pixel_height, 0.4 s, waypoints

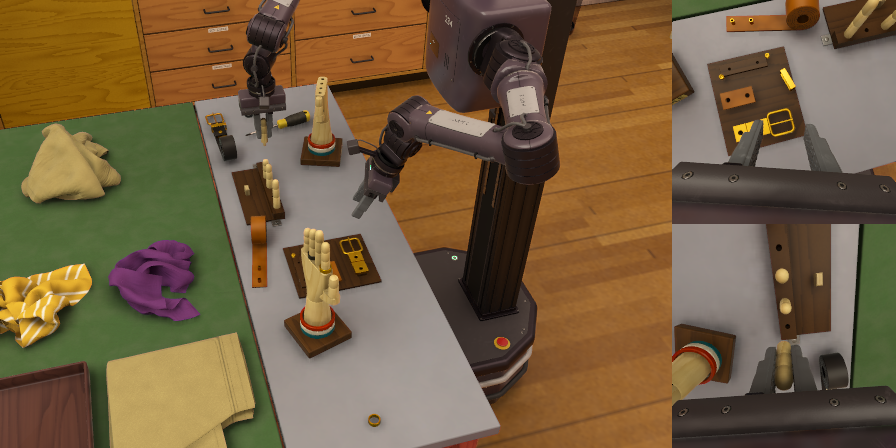R -175 1161 1633, -1 100 0, -97 -1 -24, 15. L 58 1151 1340, -43 90 3, 6 0 100, 46. Camera 1295, 0 67 74, 100 -1 0

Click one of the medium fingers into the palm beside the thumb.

R300080263500532500485 L357204144
